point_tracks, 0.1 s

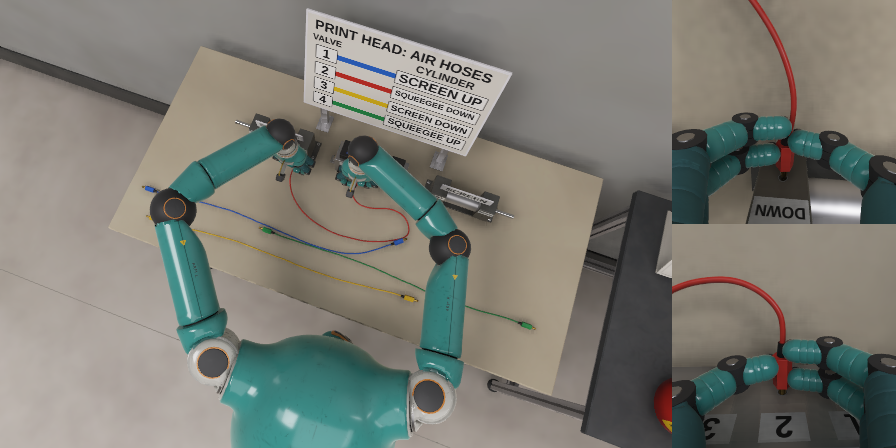R 57 -116 1266, -3 23 97, -96 -29 4, 4, tips 0 -13 130, 12 7 131, -12 9 131. L -114 -164 1279, 8 20 98, -94 -32 14, 1, tips 0 12 132, 12 -3 130, -12 -10 132. Base. Camera 1238, -1 -25 -97
0: (358.3, 167.3, 1.150)
1: (358.9, 183.2, 1.266)
2: (350.9, 180.8, 1.267)
3: (0.000, -0.013, 0.130)
4: (0.012, 0.007, 0.131)
5: (-0.012, 0.009, 0.131)
10: (287.8, 150.7, 1.161)
11: (291.9, 164.7, 1.280)
12: (298.7, 167.0, 1.277)
13: (0.000, 0.012, 0.132)
14: (0.012, -0.003, 0.130)
15: (-0.012, -0.010, 0.132)
base: (0.000, 0.000, 0.000)

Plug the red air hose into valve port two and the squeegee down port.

0: (358.2, 166.9, 1.150)
1: (358.2, 182.7, 1.267)
2: (351.5, 180.7, 1.267)
3: (0.000, 0.007, 0.116)
4: (0.012, -0.007, 0.121)
5: (-0.012, -0.007, 0.121)
10: (288.3, 149.4, 1.162)
11: (292.6, 163.2, 1.281)
12: (299.1, 165.3, 1.278)
13: (0.000, -0.007, 0.117)
14: (0.012, 0.009, 0.121)
15: (-0.012, 0.008, 0.121)
